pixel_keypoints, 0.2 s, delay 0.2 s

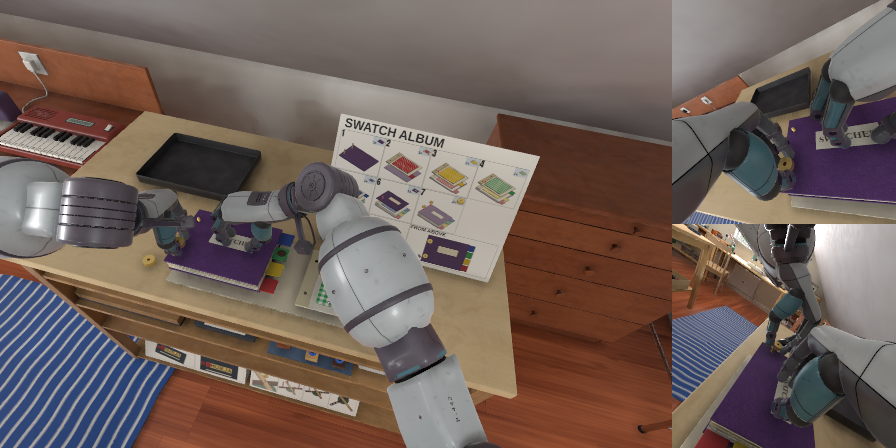R -201 35 696, -35 54 76, -91 -39 -14, 26, tips 21 35 153, 30 81 155, 6 82 154. L -325 35 678, -7 63 77, 22 77 -61, 14, tips 22 -40 153, 35 -77 155, 9 -74 154. Base. Camera 672, 7 -63 -77

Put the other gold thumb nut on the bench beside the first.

R411476506414533505391518504t500497501i500500500m500500500 L309456488330524496332512483t502490498i497509498m500501500 B500500500
